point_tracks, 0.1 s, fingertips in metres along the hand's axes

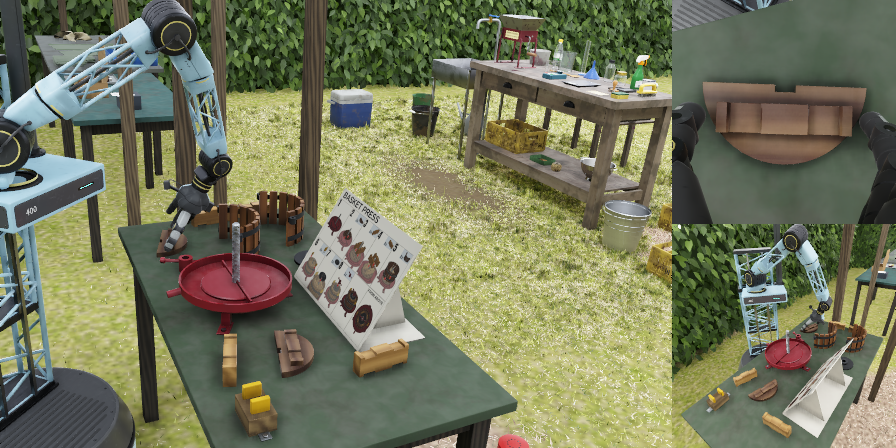R -516 29 2107, -54 80 27, -13 -39 91, 149, tips 0 -88 176, 30 124 157, 0 85 178, -30 117 163. Base. Camera 909, 6 -92 -38
0: (189.8, 201.4, 2.074)
1: (168.8, 243.4, 2.029)
2: (174.1, 221.7, 2.184)
3 thumb: (0.000, -0.088, 0.176)
4 index: (0.030, 0.124, 0.157)
5 middle: (0.000, 0.085, 0.178)
6 ring: (-0.030, 0.117, 0.163)
base: (0.000, 0.000, 0.000)

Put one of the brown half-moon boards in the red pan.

0: (189.8, 203.5, 2.077)
1: (169.0, 245.5, 2.033)
2: (174.2, 223.7, 2.187)
3 thumb: (0.000, -0.087, 0.176)
4 index: (0.030, 0.125, 0.156)
6 ring: (-0.030, 0.121, 0.160)
